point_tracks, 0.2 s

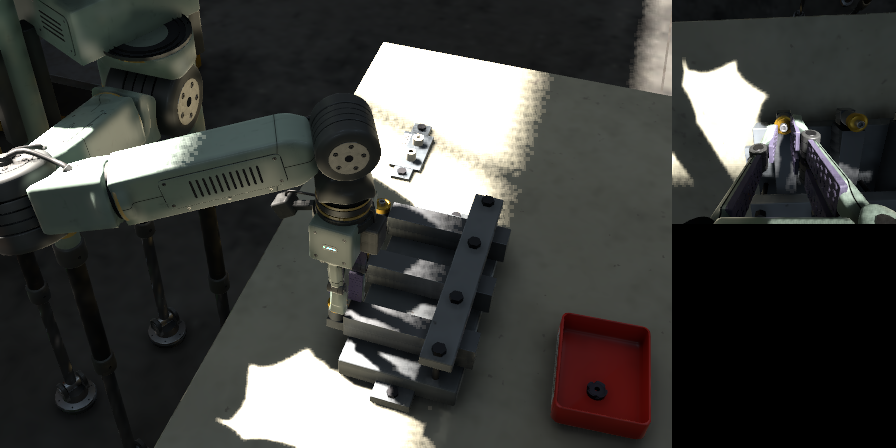R 8 85 1064, 0 71 70, 37 -65 67, 16. Base. Camera 895, 0 -72 -70
0: (342.5, 222.7, 0.981)
1: (336.3, 302.7, 1.053)
2: (346.8, 282.3, 1.076)
base: (0.000, 0.000, 0.000)

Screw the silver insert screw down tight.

0: (342.5, 222.8, 0.980)
1: (338.5, 298.4, 1.058)
2: (344.6, 286.6, 1.071)
